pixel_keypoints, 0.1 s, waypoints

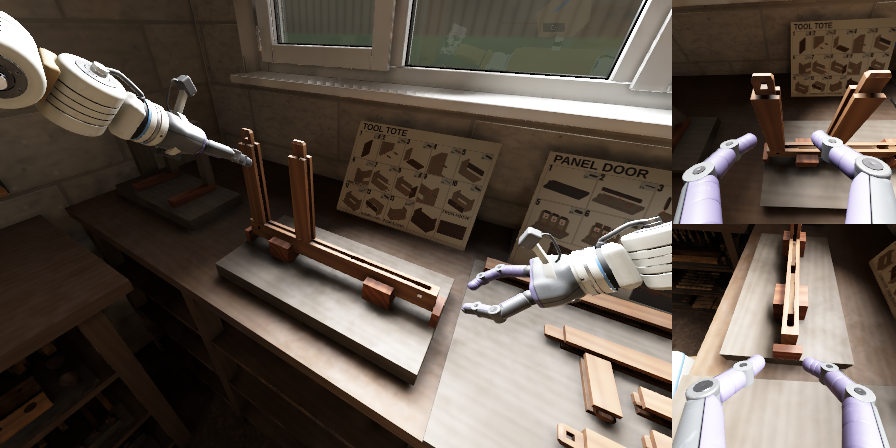R 237 123 485, -62 37 69, 50 -49 71, 40, tips 0 -29 146, 0 27 146. L -205 -129 547, 39 8 92, 87 29 -39, 58, tips 0 38 146, 0 -37 146. Base. Head 20 34. Camera 516, 0 -82 -57

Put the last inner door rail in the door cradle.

R720582494636624499641591492t500500500i500500500 L339363492412405491380392496t500500500i500499500 B472387561 E498501
